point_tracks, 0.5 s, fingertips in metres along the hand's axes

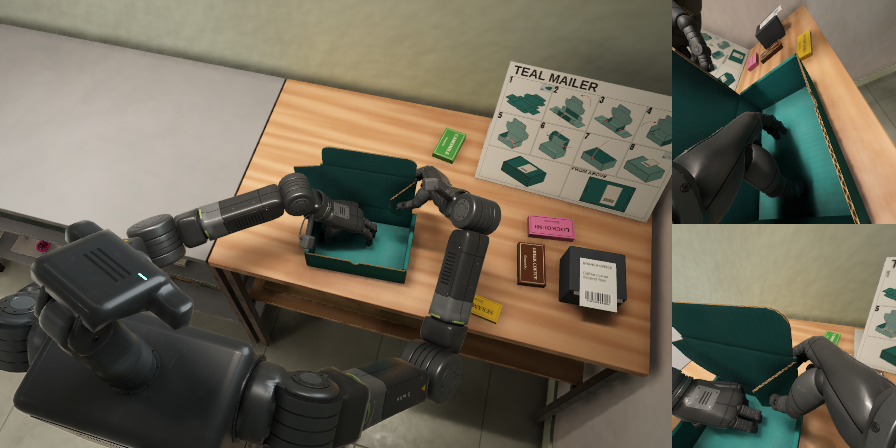R 149 -68 1203, -63 24 74, 21 -86 46, 28, tips 13 17 124, 24 60 126, 6 59 126, -10 40 66, -21 39 60. L 31 39 1315, 5 48 88, -100 5 3, 77, tips 15 -1 124, 24 -93 125, 6 -93 125, -10 -40 66, -21 -39 59. Base. Camera 1969, -4 -48 -88
0: (444.7, 175.6, 1.114)
1: (400.9, 201.5, 1.192)
2: (404.2, 183.4, 1.214)
3 thumb: (0.013, 0.017, 0.124)
4 index: (0.024, 0.060, 0.126)
5 middle: (0.006, 0.059, 0.126)
6 ring: (-0.010, 0.040, 0.066)
7 little: (-0.021, 0.039, 0.060)
10: (346.4, 214.6, 1.210)
11: (327.8, 240.0, 1.317)
12: (368.1, 238.2, 1.314)
13 thumb: (0.015, -0.001, 0.124)
14 index: (0.024, -0.093, 0.125)
15 middle: (0.006, -0.093, 0.125)
16 ring: (-0.010, -0.040, 0.066)
17 little: (-0.021, -0.039, 0.059)
base: (0.000, 0.000, 0.000)

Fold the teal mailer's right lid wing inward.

0: (443.7, 174.1, 1.117)
1: (401.0, 194.6, 1.201)
2: (402.4, 187.0, 1.211)
3 thumb: (0.017, 0.046, 0.117)
4 index: (0.022, 0.047, 0.122)
5 middle: (0.006, 0.047, 0.121)
6 ring: (-0.010, 0.040, 0.063)
7 little: (-0.021, 0.039, 0.057)
10: (344.3, 217.5, 1.224)
11: (323.8, 242.7, 1.330)
12: (367.7, 240.7, 1.328)
13 thumb: (0.016, 0.007, 0.124)
15 middle: (0.005, -0.097, 0.126)
